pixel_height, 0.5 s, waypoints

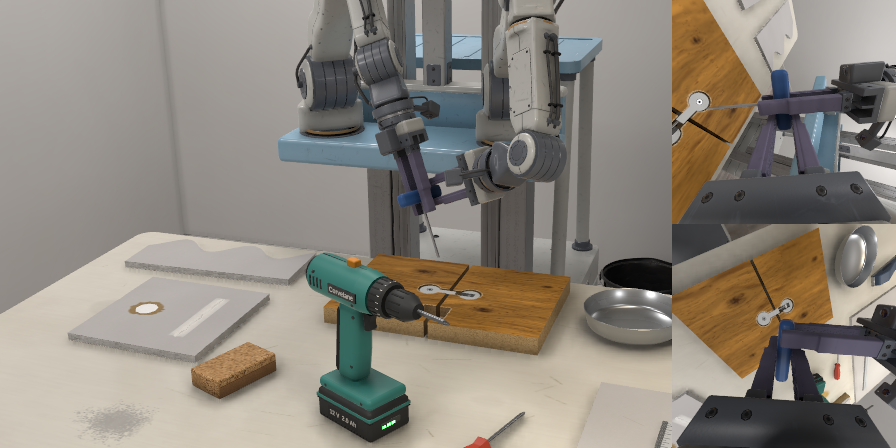R 117 509 1471, 25 90 -34, 53 -43 -74, 17. L 136 491 1488, -53 43 73, -25 -90 35, 21. Camera 679, -2 34 94, 100 5 0

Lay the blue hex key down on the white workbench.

R423205170500500500533 L433191188500500500479
